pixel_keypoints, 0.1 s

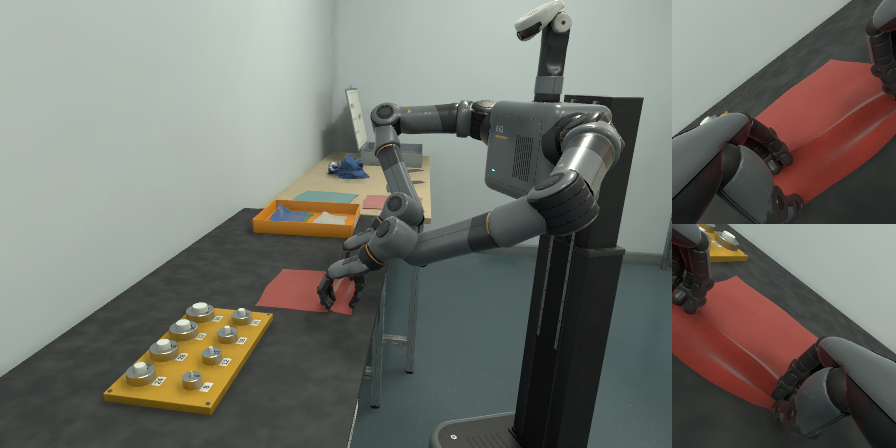R 50 138 1345, -8 97 21, -99 -10 9, 0, tips 17 41 122, 24 54 123, 6 55 123, -13 51 121. L 13 182 1183, -9 92 38, 96 18 -21, 33, tips 17 -21 123, 26 -70 125, 6 -71 125, -15 -71 121. Base. Camera 523, 2 -96 -28

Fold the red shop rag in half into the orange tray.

R522511501521576501514575501t502519492i499488496m500494498r500499500 L507548502516618499492613501t499501500i500500500m500500500r500500500 B500500500
